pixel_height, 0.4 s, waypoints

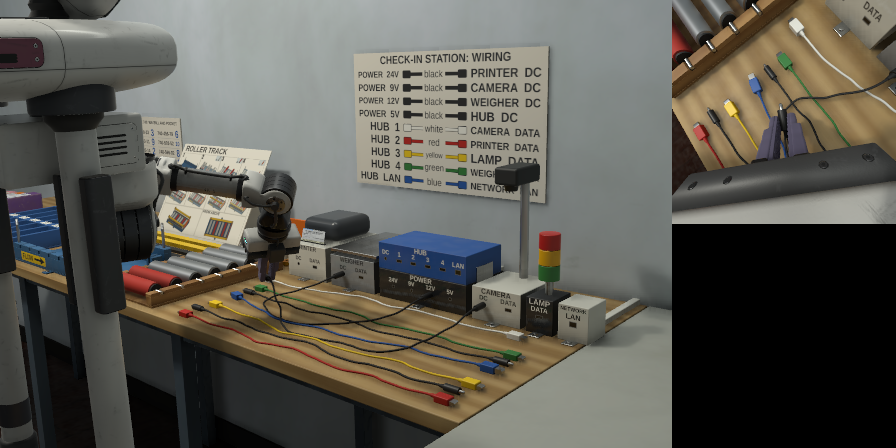R -165 451 1601, -19 86 47, 93 0 37, 11. Base. Camera 523, -1 21 98, 100 4 0

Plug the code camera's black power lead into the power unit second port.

R310275074500551500489 B500500500
